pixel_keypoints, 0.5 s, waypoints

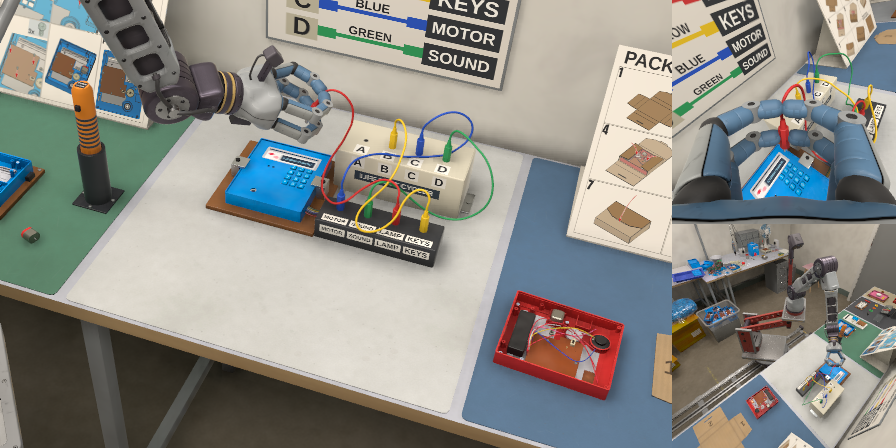R -19 -180 1353, 83 2 56, 33 78 -52, 0, tips 19 -8 130, 18 5 130, -18 11 129, -18 -12 130. Base. Camera 945, 6 -74 -67

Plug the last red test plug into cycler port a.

R452318556526307529529319527t500505497i500492495m500493497r500507497 B500500500
